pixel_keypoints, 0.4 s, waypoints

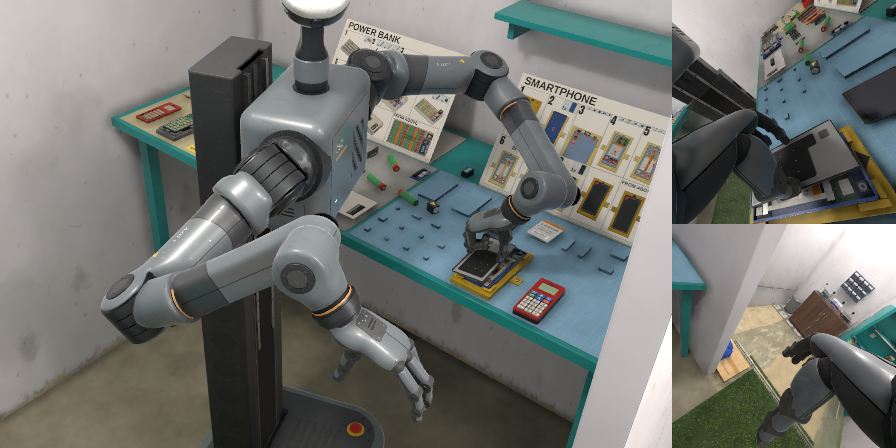R 61 221 1039, -2 82 57, 94 20 -26, 96, tips 17 -13 122, 29 106 123, 6 107 125, -18 107 121. L 324 64 1655, 2 84 54, 89 23 -39, 34, tips 15 -12 124, 27 -81 125, 6 -44 67, -13 -41 59. Base. Camera 1026, 2 -82 -57

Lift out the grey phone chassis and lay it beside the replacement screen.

R548641500504722500584755500t500500500 L651470499655543500637536497t503479497i498521496m500499497r500499498 B500500500
